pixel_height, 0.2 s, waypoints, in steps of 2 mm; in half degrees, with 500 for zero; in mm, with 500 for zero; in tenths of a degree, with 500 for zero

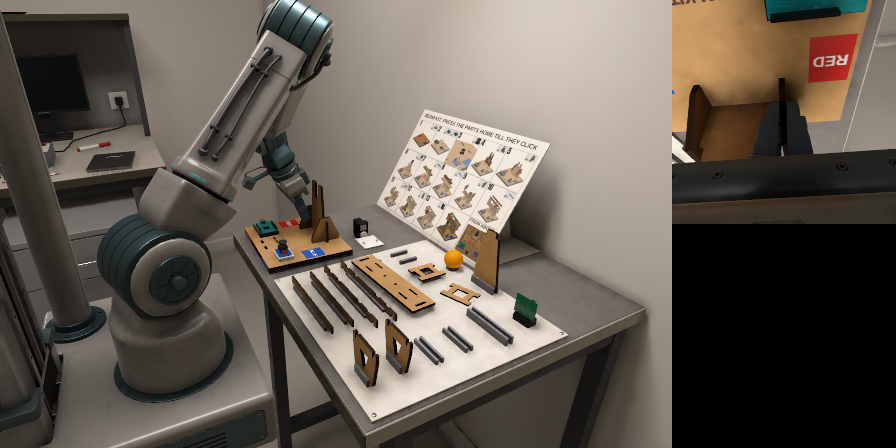R -84 452 1009, 33 93 15, -41 0 91, 5. Base. Camera 1370, 0 43 90, 100 1 0

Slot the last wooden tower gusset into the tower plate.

R303214458500500500540 B500500500
